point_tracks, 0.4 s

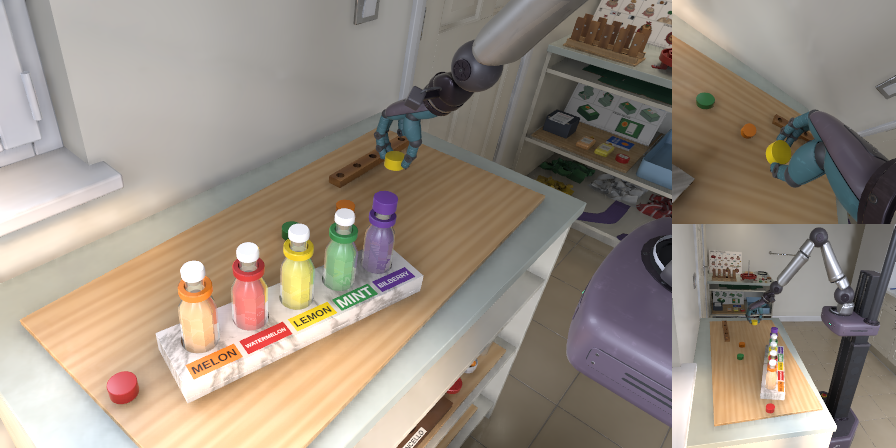R 111 -125 990, -7 79 61, -66 -49 56, 31, tips 15 23 124, 24 69 125, 6 69 125, -10 43 56, -22 42 51. Base. Camera 1491, 7 -80 -60
0: (405.1, 94.2, 0.917)
1: (405.4, 161.0, 0.976)
2: (385.4, 149.4, 1.004)
3: (0.015, 0.023, 0.124)
4: (0.024, 0.069, 0.125)
5: (0.006, 0.069, 0.125)
6: (-0.010, 0.043, 0.056)
7: (-0.022, 0.042, 0.051)
base: (0.000, 0.000, 0.000)

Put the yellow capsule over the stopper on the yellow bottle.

0: (375.1, 97.3, 0.821)
1: (376.0, 168.7, 0.885)
2: (358.3, 160.8, 0.902)
3: (0.017, 0.042, 0.120)
4: (0.023, 0.060, 0.123)
5: (0.006, 0.059, 0.122)
